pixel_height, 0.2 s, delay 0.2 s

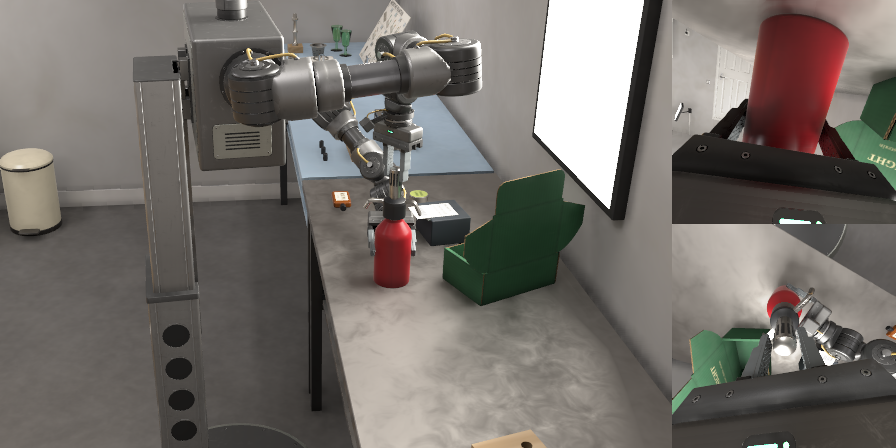R 146 743 1812, 0 100 0, -69 0 72, 37. L 146 938 1805, 1 26 -97, 100 0 1, 85. Base. Camera 1026, 0 43 90, 100 -1 0

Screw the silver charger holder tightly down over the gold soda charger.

R395172283500464500500 L392249086500500500486 B500500500
